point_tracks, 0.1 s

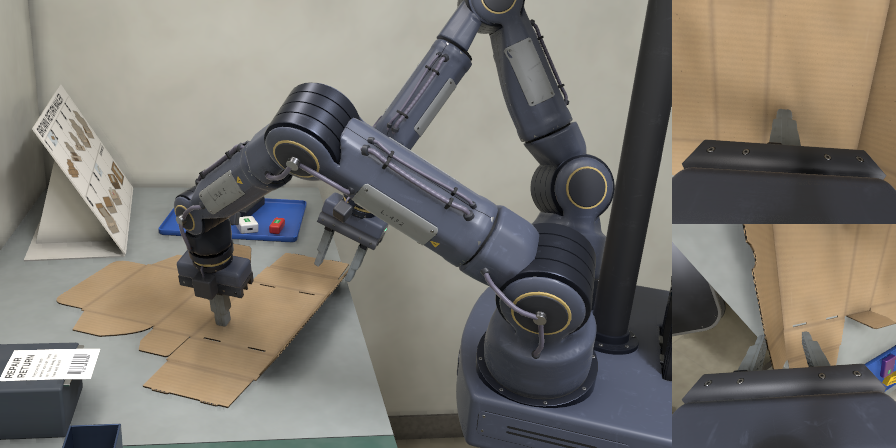R -1 75 1372, -33 84 44, -88 -44 18, 51. L -189 155 1293, 4 81 58, 94 17 -30, 0. Base. Camera 632, 4 -93 -36
0: (357.6, 207.9, 1.319)
1: (352.1, 274.1, 1.366)
2: (317.0, 256.2, 1.378)
10: (212.1, 259.5, 1.223)
11: (227.0, 317.2, 1.290)
12: (216.3, 314.8, 1.296)
base: (0.000, 0.000, 0.000)

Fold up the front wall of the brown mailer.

0: (339.1, 201.3, 1.328)
1: (334.0, 267.3, 1.373)
2: (299.7, 249.8, 1.386)
10: (212.8, 267.9, 1.228)
11: (228.1, 325.2, 1.294)
12: (217.5, 322.8, 1.300)
